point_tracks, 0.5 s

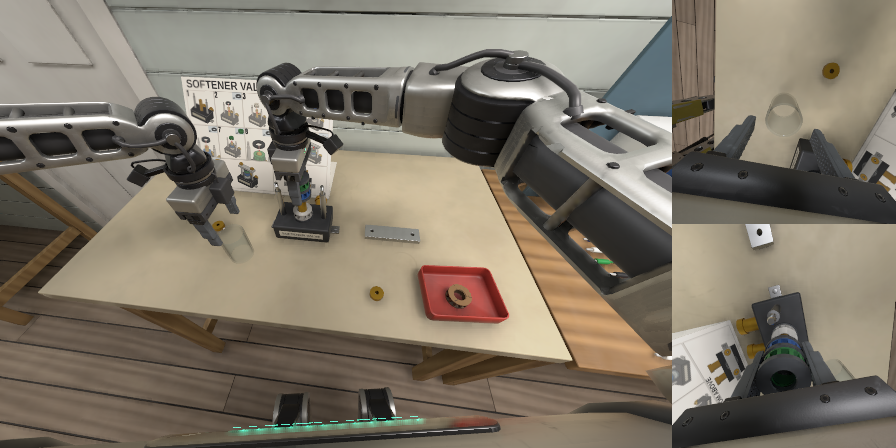R -82 -75 509, 0 64 77, -12 76 -64, 49. L -233 0 468, 0 64 77, 12 -76 64, 76. Base. Head -3 50. Camera 474, 0 -64 -77
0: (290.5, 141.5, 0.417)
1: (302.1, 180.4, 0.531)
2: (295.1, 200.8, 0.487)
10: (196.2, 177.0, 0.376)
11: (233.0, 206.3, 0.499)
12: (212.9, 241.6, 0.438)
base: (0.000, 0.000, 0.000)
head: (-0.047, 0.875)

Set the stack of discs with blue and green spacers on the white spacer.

0: (293.3, 158.1, 0.444)
1: (303.3, 193.0, 0.555)
2: (297.8, 210.4, 0.518)
10: (206.3, 194.2, 0.406)
11: (238.7, 217.9, 0.529)
12: (220.6, 252.5, 0.467)
